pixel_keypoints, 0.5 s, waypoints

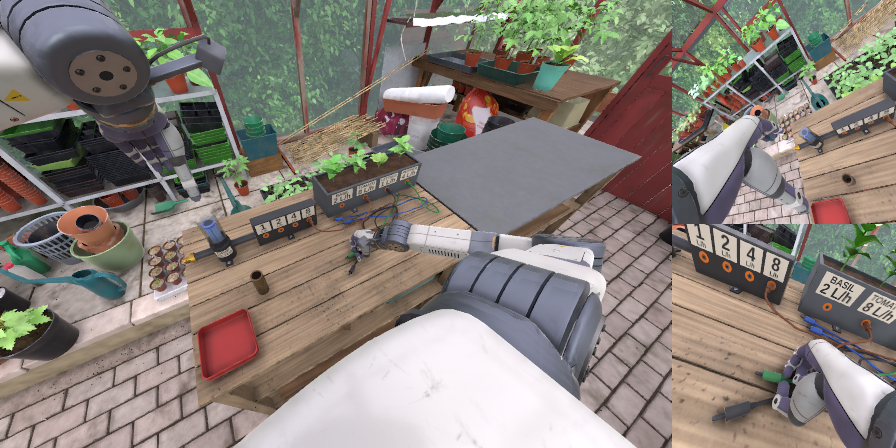R 68 109 795, -27 74 61, -39 -66 63, 0, tips 19 36 103, 19 56 104, 6 43 71, -10 40 63, -21 39 57. L -257 -80 378, 0 68 74, 63 57 -52, 96, tips 15 12 123, 21 -106 124, 4 -106 125, -13 -107 122, -28 -104 102. Base. Camera 1452, 0 -68 -74

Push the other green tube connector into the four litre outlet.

R531506514519549496515540503t498491505i498509505m500500503r500500503l500500503 L302313501 B500500500
